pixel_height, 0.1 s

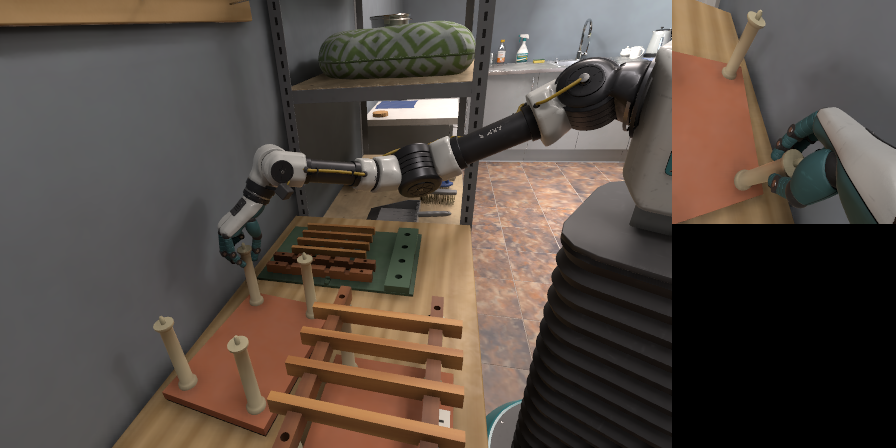R -239 431 670, 0 100 1, -86 0 -50, 13, tips 15 29 124, 24 57 125, 5 58 125, -11 43 56, -22 42 51. Base. Camera 583, -4 47 88, 100 9 0

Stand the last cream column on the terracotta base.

R245259147500500500487t499516495i499496499m500489495r500500500l500500500 B500500500
